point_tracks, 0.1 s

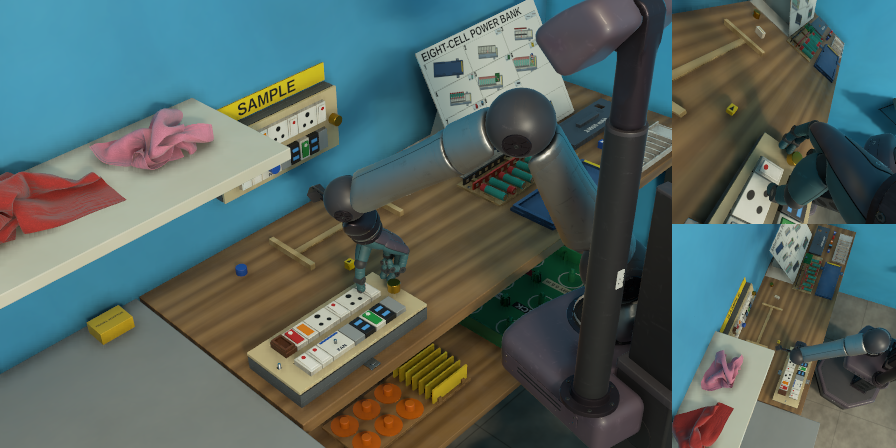R 72 104 1736, -8 88 46, 72 -26 64, 53, tips 15 13 124, 24 81 125, 7 81 125, -10 40 66, -22 39 60. Base. Camera 1148, -5 -82 -57
0: (380.5, 222.1, 1.681)
1: (359.9, 285.2, 1.713)
2: (387.1, 273.3, 1.759)
3: (0.015, 0.013, 0.124)
4: (0.024, 0.081, 0.125)
5: (0.007, 0.081, 0.125)
6: (-0.010, 0.040, 0.066)
7: (-0.022, 0.039, 0.060)
base: (0.000, 0.000, 0.000)

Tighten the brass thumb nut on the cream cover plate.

0: (388.1, 227.9, 1.665)
1: (367.1, 291.4, 1.697)
2: (394.3, 279.4, 1.743)
4: (0.024, 0.081, 0.126)
6: (-0.010, 0.040, 0.065)
7: (-0.021, 0.039, 0.060)
